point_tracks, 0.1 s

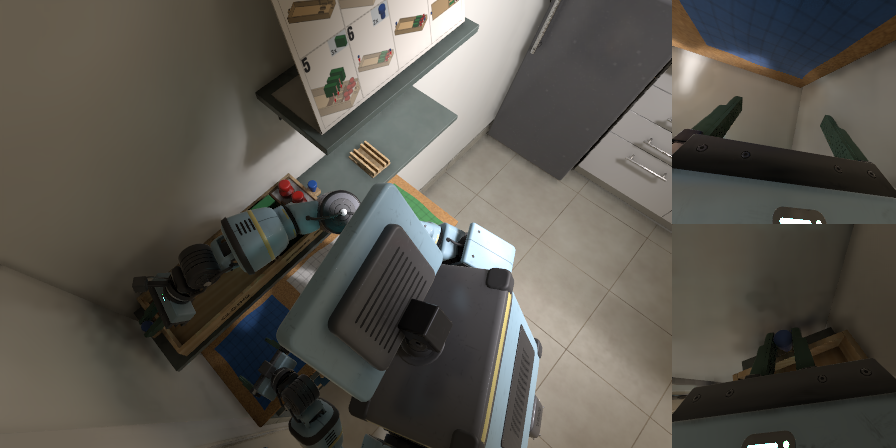R -415 225 839, -67 67 33, -55 -74 39, 23. L -224 386 1071, -67 -13 73, -54 77 -35, 110. Base. Camera 1978, -4 -44 -90
0: (176.1, 291.7, 0.799)
1: (151.0, 333.0, 0.830)
2: (144.0, 316.8, 0.847)
10: (279.5, 377.7, 0.983)
11: (241.4, 380.3, 1.049)
12: (269.4, 339.2, 1.094)
base: (0.000, 0.000, 0.000)

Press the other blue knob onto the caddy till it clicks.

0: (176.9, 292.5, 0.802)
1: (150.6, 329.2, 0.839)
2: (147.3, 321.5, 0.847)
10: (279.3, 377.9, 0.983)
11: (241.3, 380.5, 1.049)
12: (269.3, 339.4, 1.094)
